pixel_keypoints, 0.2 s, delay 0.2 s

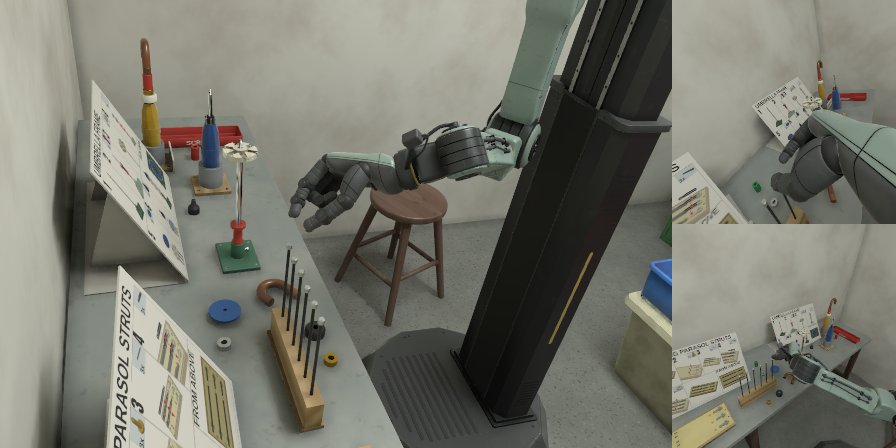R -49 -14 899, -69 72 -9, -61 -51 61, 8, tips 19 37 149, 21 75 150, 8 52 89, -13 49 80. Base. Camera 757, 12 -82 -55

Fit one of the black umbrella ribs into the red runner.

R518406500473495498461480502t500500500i500500500m500501500r500500500 B494500500
